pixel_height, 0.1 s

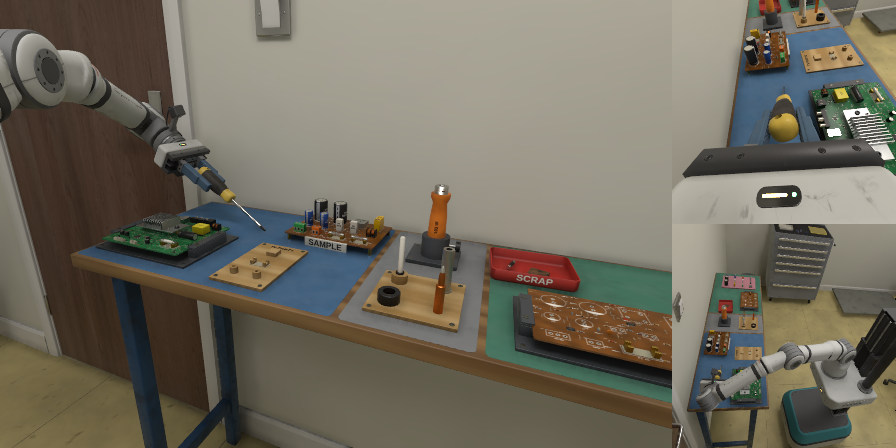R -272 203 832, 76 55 -35, -43 1 -90, 34. Base. Camera 294, 1 33 94, 100 -2 0

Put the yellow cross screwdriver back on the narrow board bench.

R208194062500500501490 B500500500
